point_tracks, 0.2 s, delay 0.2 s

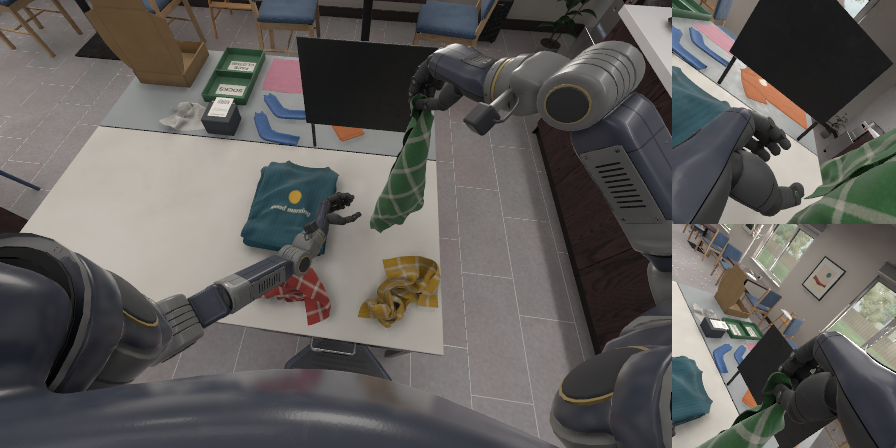R 147 -211 489, -24 11 97, -50 -86 -2, 0, tips 15 46 121, 21 57 125, 4 57 124, -13 53 122, -28 55 109. L 50 -50 811, 92 -19 35, 34 83 -44, 42, tips 15 -19 124, 21 -76 125, 4 -77 125, -12 -76 122, -27 -78 110. Base. Head 8 62. Camera 1681, 0 -47 -88
0: (466.5, 54.3, 0.373)
1: (422.0, 106.9, 0.489)
2: (416.3, 96.9, 0.489)
3: (0.015, 0.046, 0.121)
4: (0.021, 0.057, 0.125)
5: (0.004, 0.057, 0.124)
6: (-0.013, 0.053, 0.122)
7: (-0.028, 0.055, 0.109)
10: (313.0, 213.1, 0.768)
11: (356.1, 214.7, 0.797)
12: (348.3, 197.3, 0.825)
13: (0.015, -0.019, 0.124)
14: (0.021, -0.076, 0.125)
15: (0.004, -0.077, 0.125)
16: (-0.012, -0.076, 0.122)
17: (-0.027, -0.078, 0.110)
base: (0.000, 0.000, 0.000)
head: (0.141, 1.081)

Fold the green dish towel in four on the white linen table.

0: (466.8, 54.3, 0.373)
1: (422.1, 107.0, 0.489)
2: (416.4, 97.0, 0.488)
3: (0.017, 0.057, 0.116)
4: (0.020, 0.048, 0.121)
5: (0.004, 0.055, 0.123)
10: (324.3, 213.1, 0.775)
11: (366.5, 213.0, 0.804)
12: (358.9, 197.6, 0.828)
13: (0.015, -0.023, 0.124)
14: (0.021, -0.072, 0.125)
15: (0.004, -0.074, 0.125)
16: (-0.012, -0.073, 0.122)
17: (-0.027, -0.075, 0.110)
